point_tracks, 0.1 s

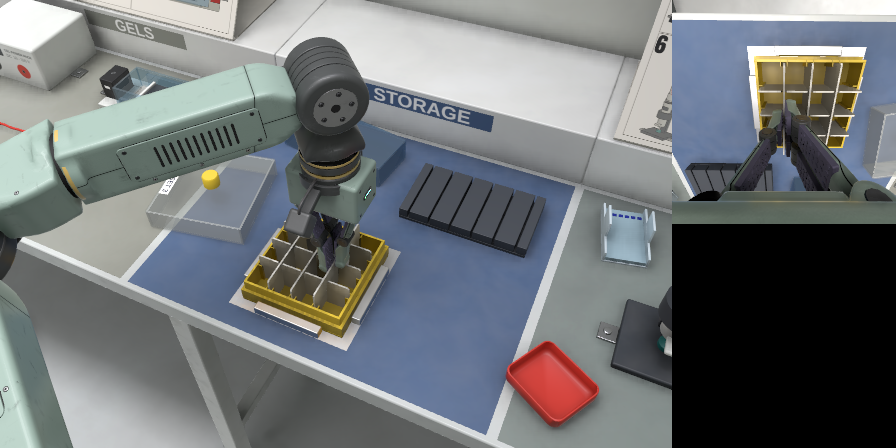R 1 35 787, 4 66 75, -89 -31 32, 1. Base. Camera 676, -4 -66 -75
0: (330.7, 181.8, 0.697)
1: (343.3, 254.8, 0.783)
2: (327.7, 249.2, 0.790)
base: (0.000, 0.000, 0.000)

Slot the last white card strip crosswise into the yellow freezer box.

0: (330.7, 181.6, 0.697)
1: (348.9, 256.6, 0.781)
2: (322.3, 247.1, 0.792)
